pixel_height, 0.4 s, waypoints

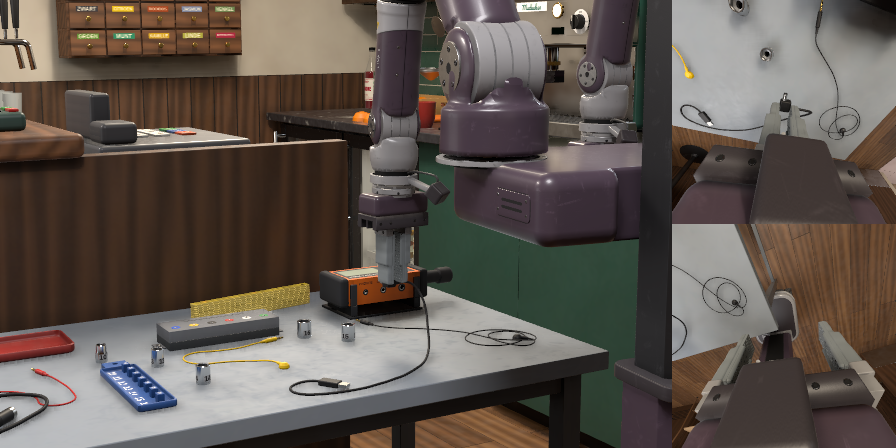R 399 277 1620, 0 100 0, 94 0 34, 94. L 81 346 1577, -1 100 0, 84 1 54, 14. Base. Camera 455, 0 17 99, 100 1 0

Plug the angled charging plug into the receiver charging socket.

R599221178 L400281073502507499486 B500500500
